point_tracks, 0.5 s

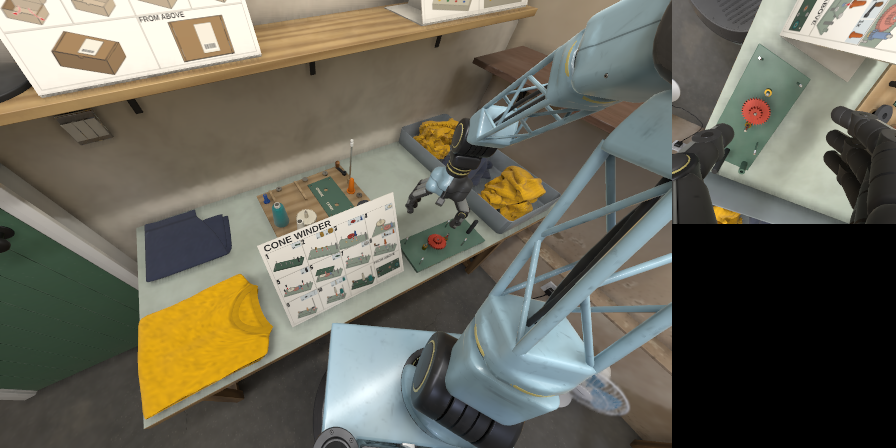R 313 -40 805, -4 57 82, -82 -49 31, 111, tips 0 -72 176, 30 63 178, 0 62 178, -30 63 178. Base. Camera 1595, 0 -59 -81
0: (447.3, 184.6, 0.706)
1: (451.7, 220.5, 0.784)
2: (413.7, 201.3, 0.825)
3: (0.000, -0.072, 0.176)
4: (0.030, 0.063, 0.178)
5: (0.000, 0.062, 0.178)
6: (-0.030, 0.063, 0.178)
base: (0.000, 0.000, 0.000)

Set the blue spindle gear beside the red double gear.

0: (421.3, 171.9, 0.723)
1: (422.2, 205.5, 0.808)
2: (396.5, 192.0, 0.836)
3: (0.000, -0.055, 0.176)
4: (0.030, 0.041, 0.178)
5: (0.000, 0.039, 0.178)
6: (-0.030, 0.041, 0.178)
